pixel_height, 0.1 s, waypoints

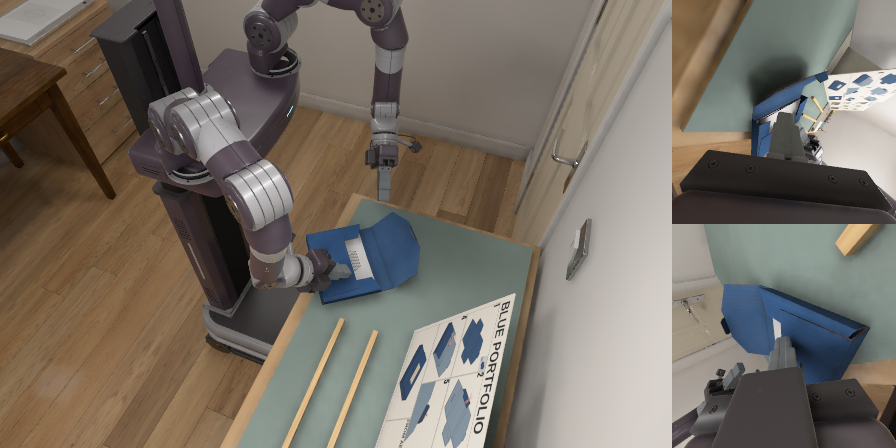R -4 959 614, 70 61 37, -54 79 -29, 0. L 98 909 802, -3 60 -80, 16 -78 -60, 0. Base. Camera 1012, -2 79 62, 100 2 0

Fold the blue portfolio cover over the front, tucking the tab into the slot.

R343271052500500501500 L380196102497459553500 B500501499
